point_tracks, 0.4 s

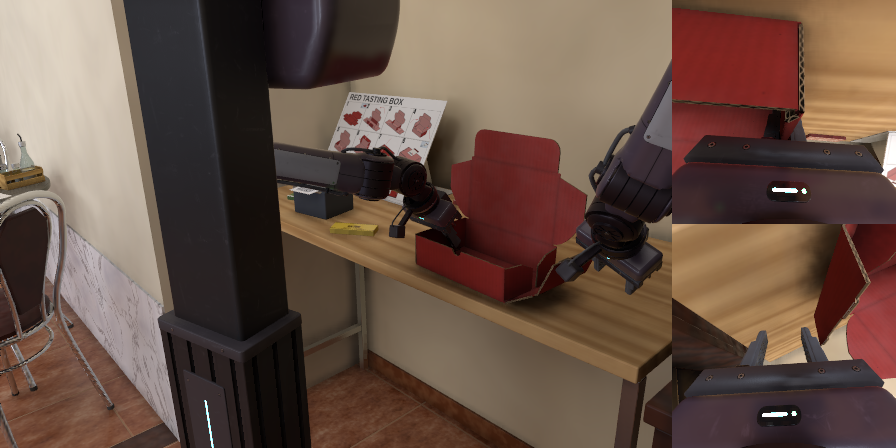R 444 80 905, 37 48 80, -55 -58 60, 48. L 244 33 1206, 55 60 59, -57 -25 78, 9. Base. Camera 481, -6 -94 -33
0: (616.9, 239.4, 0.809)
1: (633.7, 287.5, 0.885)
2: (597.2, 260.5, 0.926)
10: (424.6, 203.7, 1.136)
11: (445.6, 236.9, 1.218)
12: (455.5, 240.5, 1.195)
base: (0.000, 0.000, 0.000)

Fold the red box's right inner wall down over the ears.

0: (599.7, 240.3, 0.833)
1: (615.5, 285.9, 0.911)
2: (581.4, 258.7, 0.951)
10: (424.5, 203.7, 1.136)
11: (446.0, 237.0, 1.217)
12: (455.1, 240.3, 1.196)
